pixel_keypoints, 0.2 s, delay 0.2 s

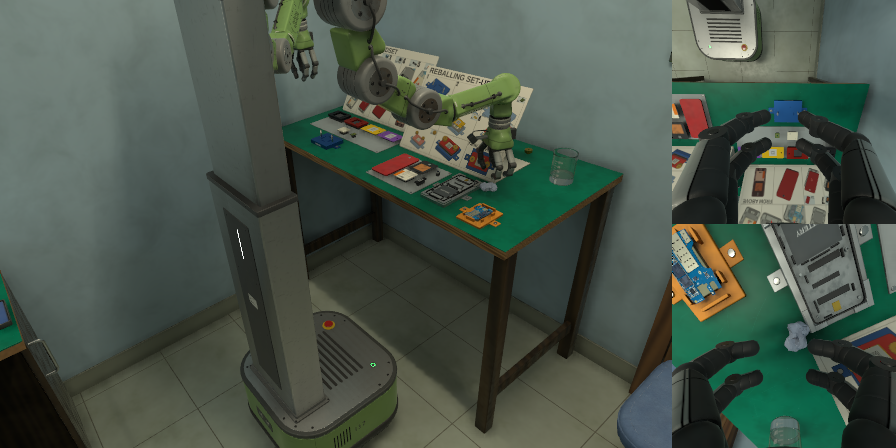R 470 -151 1490, 8 84 54, -21 -52 83, 47, tips 18 -32 131, 18 31 130, -18 32 131, -18 -31 131. L -110 -517 1736, 8 84 54, -60 -39 70, 29, tips 18 23 146, 18 -23 146, -18 -22 146, -18 23 146. Base. Camera 1585, -8 -84 -54

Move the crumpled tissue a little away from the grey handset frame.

R661371500669431504645422495t500500500i500500500m500500500r500500500 L463223500463275502472279498t500501500i500500500m500500500r500500500 B500500500
